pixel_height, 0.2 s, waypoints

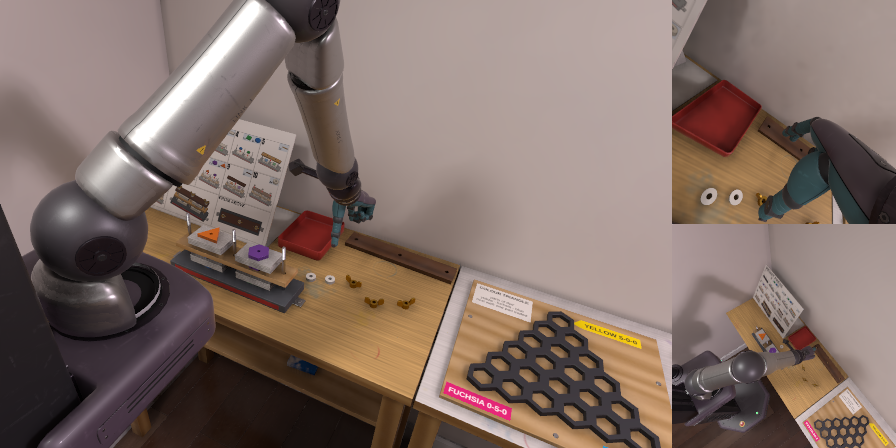R 68 570 827, 0 100 0, 44 0 90, 96, tips 14 -11 123, 24 104 125, 7 104 125, -10 40 66, -21 39 60. Base. Camera 700, 5 56 83, 100 -8 0

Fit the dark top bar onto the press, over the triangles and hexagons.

R370232107500499499500t500500500i500500500m500501501r500500499l500500500 B500500501
